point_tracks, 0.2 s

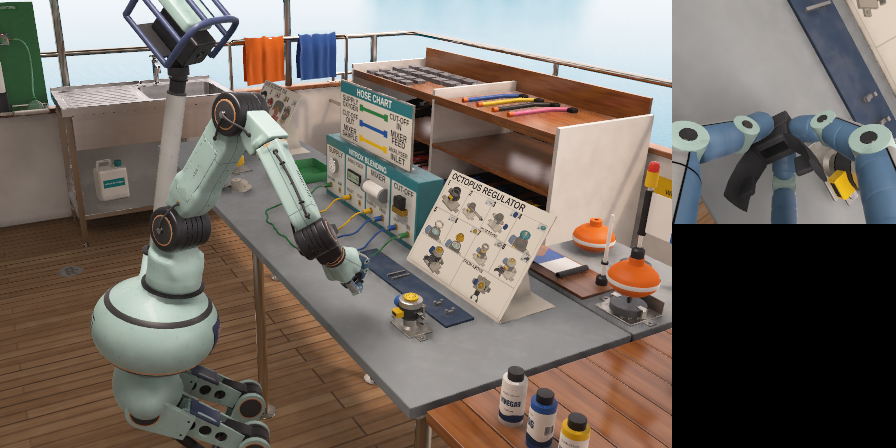R 52 136 1691, 38 41 83, 88 11 -46, 15, tips 0 -17 145, 10 6 143, -15 9 144. Base. Camera 883, 0 -92 -38
0: (338.0, 260.1, 1.591)
1: (349.8, 277.0, 1.699)
2: (362.4, 279.1, 1.683)
3: (0.000, -0.017, 0.145)
4: (0.010, 0.006, 0.143)
5: (-0.015, 0.009, 0.144)
base: (0.000, 0.000, 0.000)

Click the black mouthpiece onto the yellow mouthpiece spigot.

0: (337.0, 266.7, 1.579)
1: (353.6, 279.2, 1.686)
2: (363.7, 283.4, 1.669)
3: (0.000, 0.010, 0.128)
4: (-0.008, -0.007, 0.130)
5: (0.011, -0.017, 0.119)
